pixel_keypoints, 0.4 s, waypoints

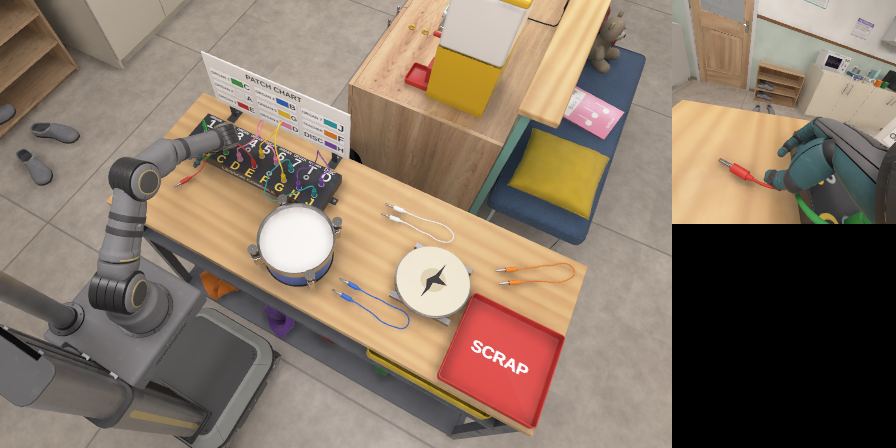R -448 -199 1427, -38 64 67, -57 -73 37, 13, tips 13 21 104, 13 57 105, 5 36 62. Base. Camera 1259, 0 -45 -89

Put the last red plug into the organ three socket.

R366368519362417516356405518t499499500i500501500m500500500 B500500500
